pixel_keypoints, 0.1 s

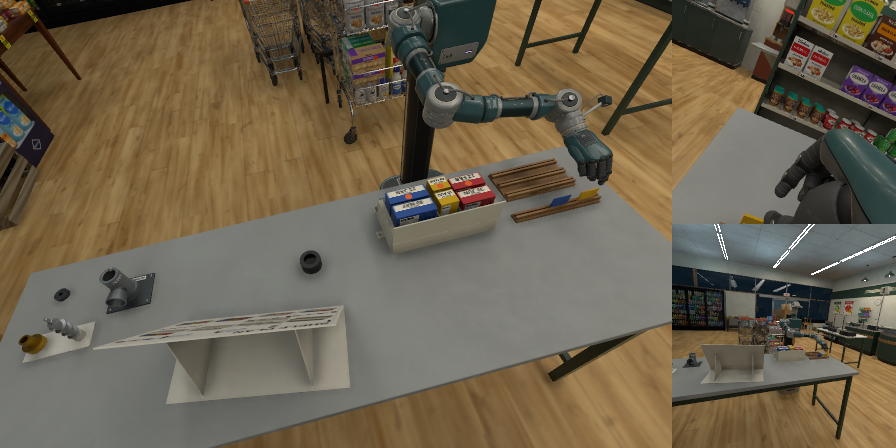R 715 -124 887, 40 79 46, 4 49 -87, 5, tips 15 32 125, 16 61 125, 7 44 75, -10 40 66, -21 39 60. Base. Camera 1603, -11 -62 -78

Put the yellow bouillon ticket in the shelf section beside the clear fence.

R754380513752436508757440517t500500500i499499500m500500500r500500500l500500500 B500500500
